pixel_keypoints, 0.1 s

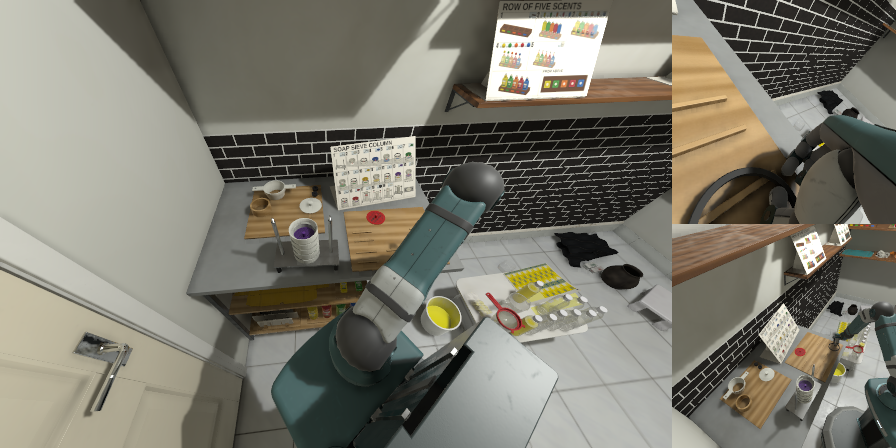R 430 112 954, -18 57 80, 86 -30 41, 7, tips 17 31 107, 18 63 108, 6 44 74. Base. Head -39 49. Camera 1598, 0 -66 -75

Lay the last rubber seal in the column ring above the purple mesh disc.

R616515500598538503601537497t500505500i500495500m500500500 B500500500
